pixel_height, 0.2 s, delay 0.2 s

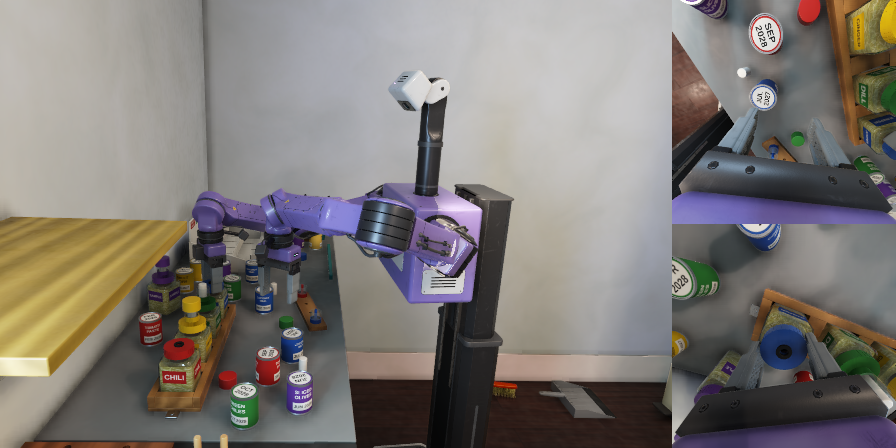R -317 509 1222, 0 100 0, 55 0 -83, 58. L -121 465 1071, 0 100 0, -87 -1 49, 70. Base. Camera 627, 1 26 97, 100 -4 0

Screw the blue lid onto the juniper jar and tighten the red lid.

R212284115500554500515 L277292162 B500500500
